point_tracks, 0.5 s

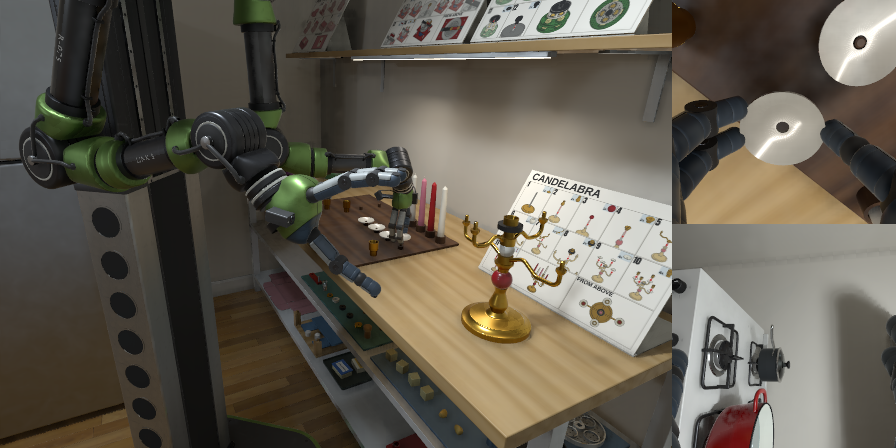R 52 13 509, 90 28 -34, 13 -91 -40, 126, tips 0 -75 146, 12 74 147, -12 74 147. L 194 31 1265, 0 94 34, 45 -30 84, 48, tips 0 33 145, 12 -32 146, -12 -33 147. Base. Camera 535, 0 -93 -36
0: (292.1, 206.9, 0.550)
1: (368.7, 285.0, 0.538)
2: (389.2, 175.5, 0.479)
3: (0.000, -0.075, 0.146)
4: (0.012, 0.074, 0.147)
5: (-0.012, 0.074, 0.147)
10: (402.3, 194.8, 1.224)
11: (403.6, 229.9, 1.293)
12: (396.3, 237.3, 1.236)
13: (0.000, 0.033, 0.145)
14: (0.012, -0.032, 0.146)
15: (-0.012, -0.033, 0.147)
base: (0.000, 0.000, 0.000)

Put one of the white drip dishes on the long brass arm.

0: (292.1, 207.0, 0.550)
1: (368.7, 285.0, 0.538)
2: (389.2, 175.6, 0.479)
10: (405.5, 189.0, 1.164)
11: (407.0, 227.3, 1.225)
12: (398.4, 232.6, 1.185)
13: (0.000, 0.027, 0.144)
14: (0.012, -0.027, 0.146)
15: (-0.012, -0.026, 0.146)
